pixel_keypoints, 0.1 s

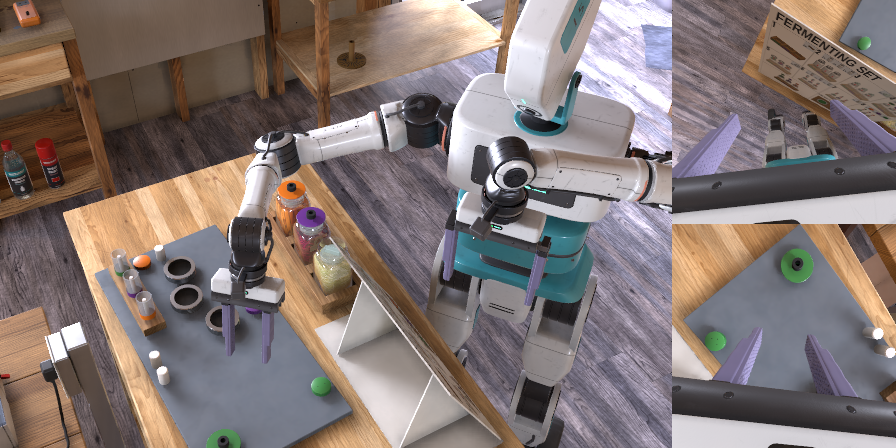R -169 246 1548, -5 88 48, -97 -16 20, 62. L 255 99 1340, 1 72 69, -91 -28 30, 128. Base. Camera 1374, -1 -72 -69

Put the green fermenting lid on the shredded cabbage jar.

R404645481420733479382713483 L660510500609567500694607500
